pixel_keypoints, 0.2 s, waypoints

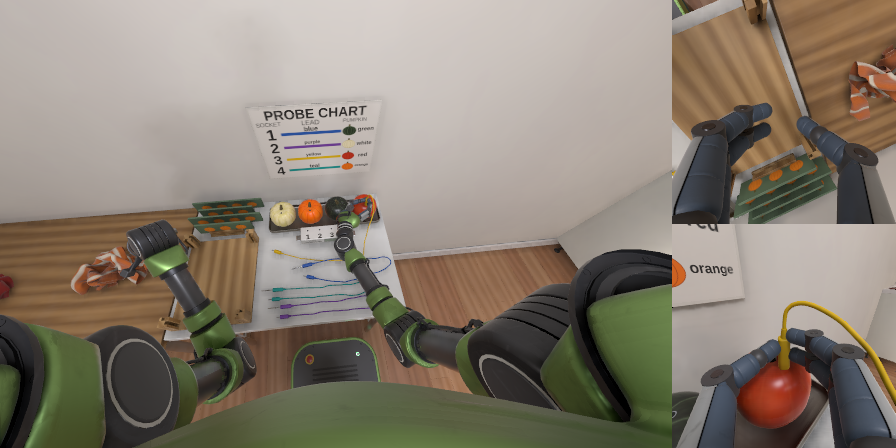R 122 -91 923, 63 -64 43, 77 48 -41, 5, tips 0 -12 144, 12 11 146, -12 11 147. L -528 129 698, -20 55 81, -92 -40 4, 26, tips 0 22 145, 12 -21 147, -12 -21 147. Base. Camera 1702, 0 -54 -84

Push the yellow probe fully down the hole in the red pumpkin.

R511493499527465498530467503t500502499i500499500m500498500 L314533503326555502339563502t500500501i500500500m500500500 B500500500
